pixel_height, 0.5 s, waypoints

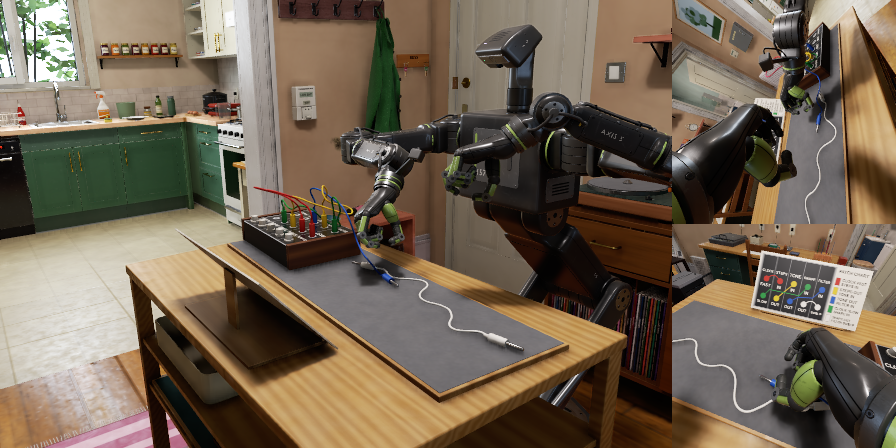R 93 364 1097, 24 87 -44, -87 -2 -50, 13, tips 17 27 106, 17 67 107, 6 44 75, -10 40 66, -21 39 60. L 238 248 1032, -31 94 -17, 85 20 -49, 13, tips 17 -27 107, 18 -67 107, 6 -43 75, -10 -40 67, -22 -40 59. Base. Camera 450, -1 27 96, 100 3 0

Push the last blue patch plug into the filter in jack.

R387275025500517500501t500500500i500500500m500500500r500500500l500500500 L462199202500500500501t500500499i500500500m500500500r500500500l500500500 B500500500
